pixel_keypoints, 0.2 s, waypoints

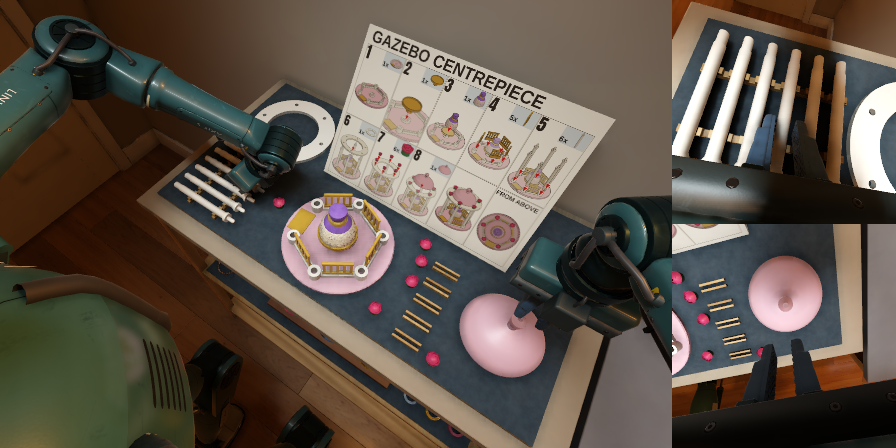R 256 117 478, 0 52 85, 82 48 -30, 17. L -202 -104 782, -53 9 84, 57 -70 43, 20. Base. Camera 647, 0 -53 -85

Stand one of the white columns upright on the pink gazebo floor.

R749578500 L425410510411419509398438509 B500500500
